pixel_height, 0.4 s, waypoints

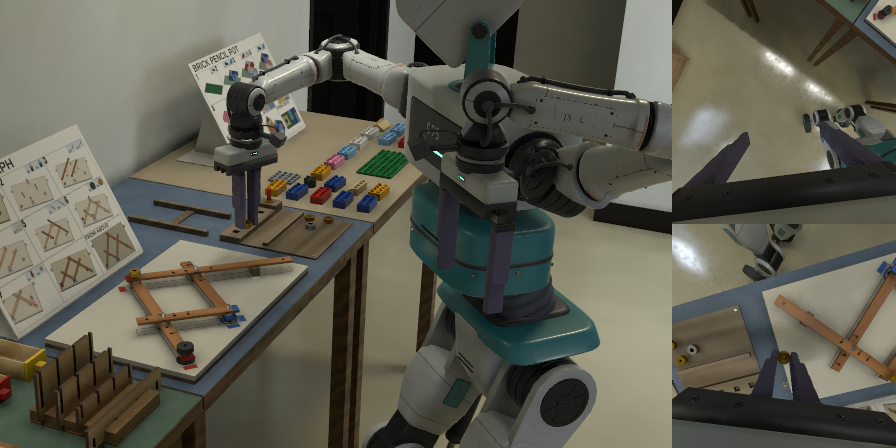R -155 843 2001, 1 100 0, -71 1 -70, 22. L 202 622 1288, 0 100 0, -35 0 94, 128. Base. Camera 942, 1 39 92, 100 -4 0

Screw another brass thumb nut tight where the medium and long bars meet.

R221230100499417501478 L467280321
